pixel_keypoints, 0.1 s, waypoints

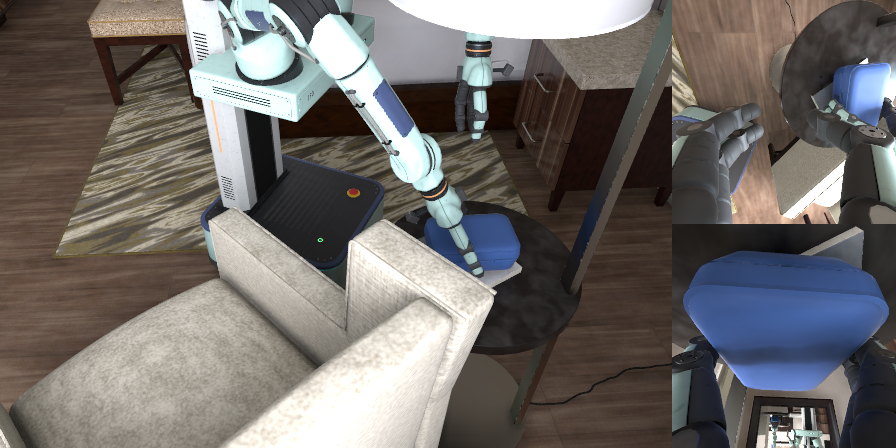R 301 38 1292, 51 61 61, -7 -67 74, 152, tips 0 -90 177, 15 88 179, -15 88 178. L 335 -237 1394, 2 89 46, 5 46 -89, 58, tips 0 41 177, 15 -39 178, -15 -39 178. Camera 1558, -1 -74 -67

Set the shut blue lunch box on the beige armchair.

R609474500638560504621489496t500510500i500490500m500490500 L638283501639363498629349503t500501501i500500500m500500500
